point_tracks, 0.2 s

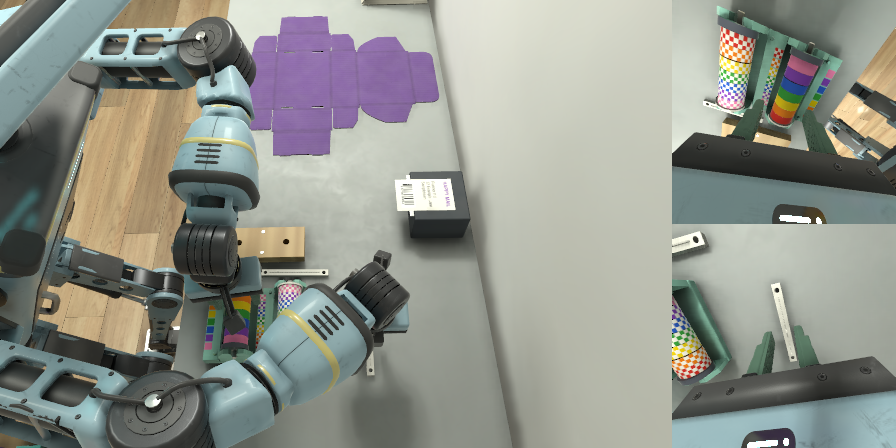R 58 188 857, 1 43 90, 100 -2 0, 28. L -170 130 835, 1 46 89, -99 13 -5, 55. Base. Camera 882, -1 -52 -85
0: (371.5, 311.3, 0.749)
1: (354.1, 329.7, 0.857)
2: (381.6, 329.1, 0.857)
10: (220.3, 273.1, 0.729)
11: (214.0, 301.8, 0.833)
12: (257.6, 296.0, 0.837)
base: (0.000, 0.000, 0.000)

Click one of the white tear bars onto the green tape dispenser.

0: (371.5, 311.4, 0.749)
1: (354.1, 329.9, 0.857)
2: (381.5, 329.2, 0.857)
10: (225.2, 259.5, 0.733)
11: (228.6, 290.8, 0.836)
12: (252.4, 284.0, 0.841)
